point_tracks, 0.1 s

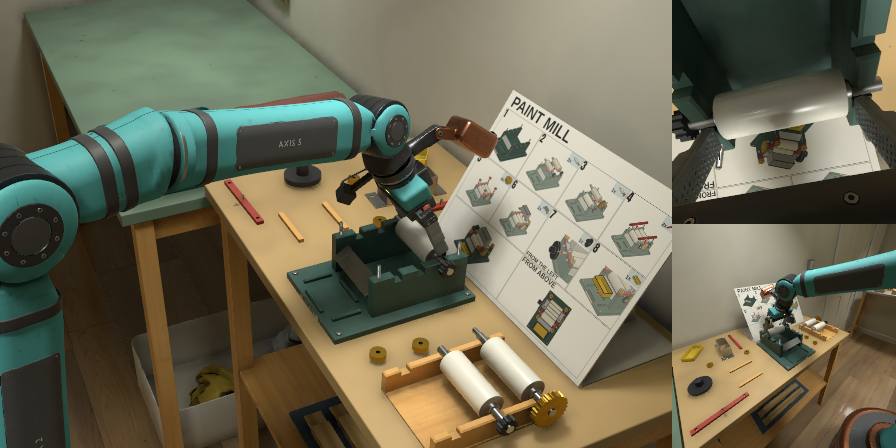R 138 6 1348, 37 66 65, -43 -50 75, 110. Camera 844, 1 -84 -55
0: (396.2, 174.8, 1.270)
1: (440.9, 247.2, 1.299)
2: (400.5, 207.4, 1.397)

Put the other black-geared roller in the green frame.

0: (399.0, 162.1, 1.235)
1: (445.1, 236.7, 1.264)
2: (403.4, 196.6, 1.362)
